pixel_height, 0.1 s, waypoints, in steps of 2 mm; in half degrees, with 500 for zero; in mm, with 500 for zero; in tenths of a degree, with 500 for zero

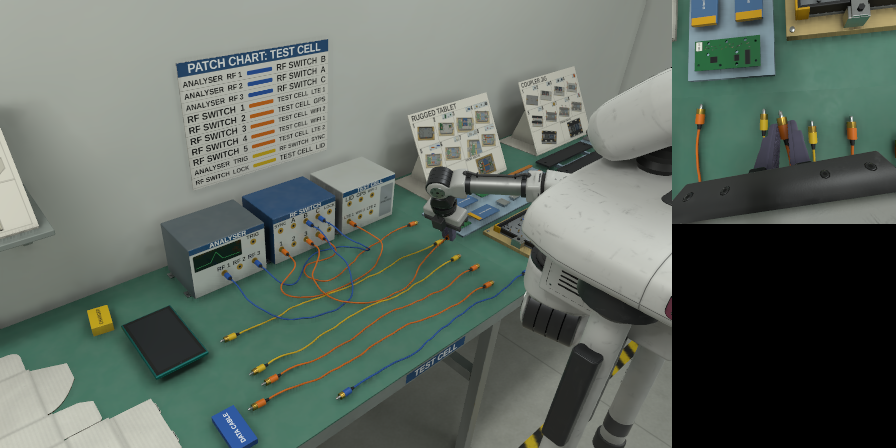R 338 806 1261, 28 91 32, 76 0 -65, 13. Base. Camera 1666, 1 52 85, 100 -2 0

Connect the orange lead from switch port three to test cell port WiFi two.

R440228439500481500487 B500499500
